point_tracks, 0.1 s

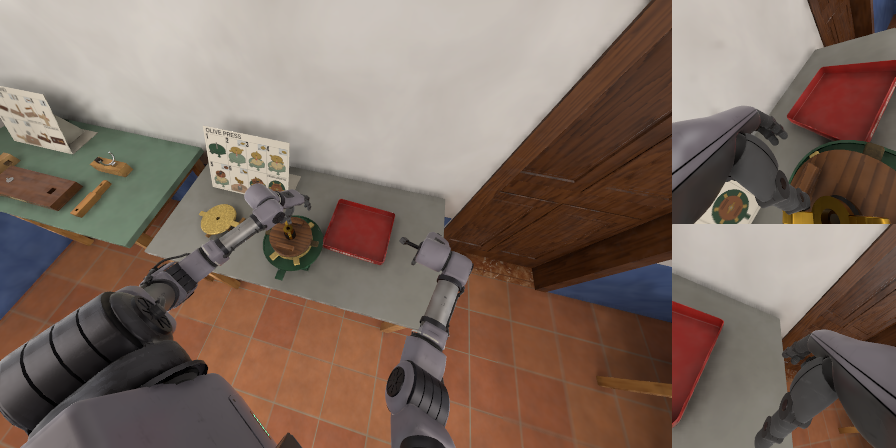R 314 97 816, 0 48 88, 66 -66 36, 96, tips 15 -12 123, 26 105 124, 5 106 125, -16 106 122, -40 102 103. L -150 -41 896, -1 48 88, -71 62 -34, 79, tips 17 0 125, 25 -94 126, 5 -94 125, -11 -40 66, -27 -38 60. Base. Camera 948, 0 -48 -88
0: (434.6, 235.4, 0.711)
1: (413.1, 261.2, 0.795)
2: (430.0, 238.8, 0.837)
3: (0.015, -0.012, 0.123)
4: (0.026, 0.105, 0.124)
5: (0.005, 0.106, 0.125)
6: (-0.016, 0.106, 0.122)
7: (-0.040, 0.102, 0.103)
10: (292.5, 194.9, 0.790)
11: (287.6, 220.2, 0.879)
12: (306.6, 205.2, 0.913)
13: (0.017, 0.000, 0.125)
14: (0.025, -0.094, 0.126)
15: (0.005, -0.094, 0.125)
16: (-0.011, -0.040, 0.066)
17: (-0.027, -0.038, 0.060)
base: (0.000, 0.000, 0.000)

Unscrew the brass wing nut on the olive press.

0: (434.5, 235.7, 0.711)
1: (413.0, 261.4, 0.795)
2: (429.9, 239.0, 0.837)
10: (282.9, 200.9, 0.778)
11: (278.9, 225.9, 0.867)
12: (298.5, 210.5, 0.901)
13: (0.015, -0.001, 0.124)
